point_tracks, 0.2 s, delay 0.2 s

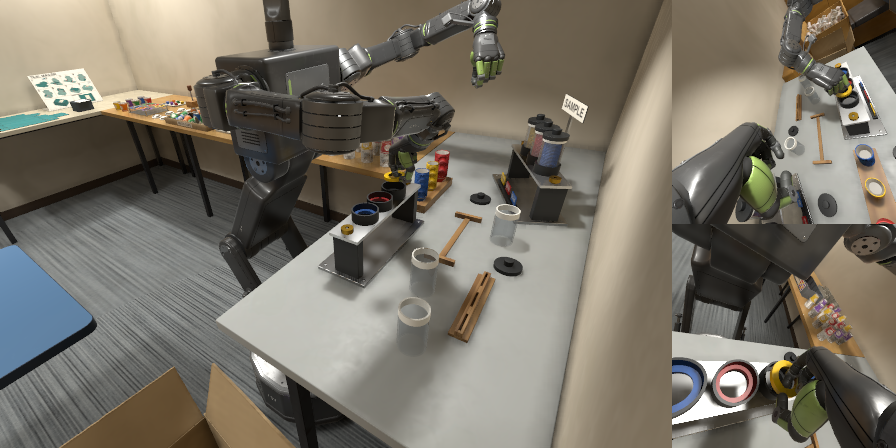R 168 -113 906, 6 85 52, -34 -47 81, 2, tips 18 33 107, 19 55 108, 7 45 63, -10 43 56, -22 42 51. L 396 -383 970, 6 85 52, 14 -52 84, 9, tips 17 -30 106, 18 -64 108, 6 -43 74, -10 -40 66, -21 -39 60. Base. Camera 573, -6 -85 -53
0: (400.8, 135.1, 0.844)
1: (401.0, 181.6, 0.896)
2: (396.8, 178.5, 0.915)
3: (0.018, 0.033, 0.107)
4: (0.019, 0.055, 0.108)
5: (0.007, 0.045, 0.063)
6: (-0.010, 0.043, 0.056)
7: (-0.022, 0.042, 0.051)
10: (482.4, 39.4, 0.908)
11: (474.3, 86.5, 0.982)
12: (476.4, 88.4, 0.958)
13: (0.017, -0.030, 0.106)
14: (0.018, -0.064, 0.108)
15: (0.006, -0.043, 0.074)
16: (-0.010, -0.040, 0.066)
17: (-0.021, -0.039, 0.060)
base: (0.000, 0.000, 0.000)

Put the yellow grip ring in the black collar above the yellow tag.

0: (399.2, 140.1, 0.861)
1: (399.4, 185.2, 0.915)
2: (395.4, 182.4, 0.931)
3: (0.017, 0.034, 0.105)
4: (0.020, 0.049, 0.104)
10: (482.4, 39.5, 0.908)
11: (474.2, 86.6, 0.982)
12: (476.4, 88.5, 0.958)
13: (0.017, -0.029, 0.106)
14: (0.018, -0.065, 0.107)
16: (-0.010, -0.040, 0.065)
